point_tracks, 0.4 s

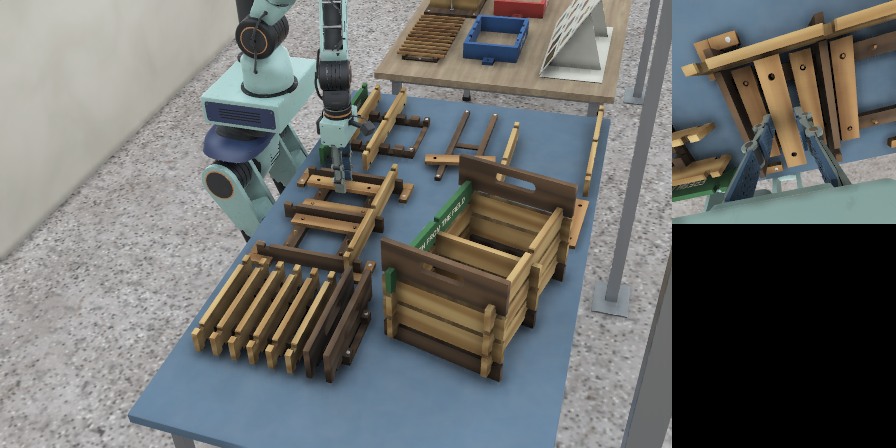R 18 -108 1889, 7 79 61, -34 59 -73, 33. Base. Camera 1944, -7 -79 -61
0: (339.0, 136.0, 1.816)
1: (346.1, 172.5, 1.908)
2: (338.7, 184.5, 1.870)
base: (0.000, 0.000, 0.000)

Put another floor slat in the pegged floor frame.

0: (339.6, 144.7, 1.831)
1: (344.5, 184.1, 1.912)
2: (341.6, 189.0, 1.896)
